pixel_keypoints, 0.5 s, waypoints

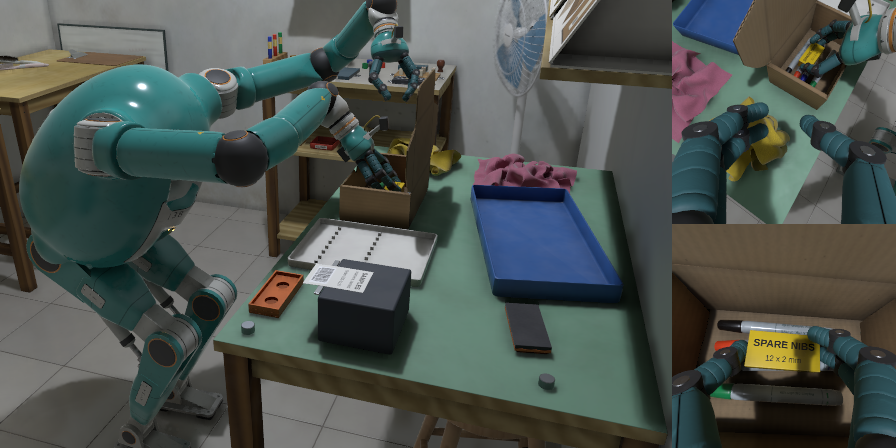R 120 -79 1338, 63 76 13, -21 33 -92, 60, tips 0 -42 145, 12 30 146, -12 40 147. L 141 -302 1470, 13 96 -24, -98 9 -20, 30, tips 0 24 146, 12 -23 147, -12 -23 147. Base. Camera 548, 1 -90 -43

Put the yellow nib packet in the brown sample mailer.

R520377500558434503553452497t500494500i500506500m500505500 L552235500548305500571303500t500500500i500500500m500500500 B500500500
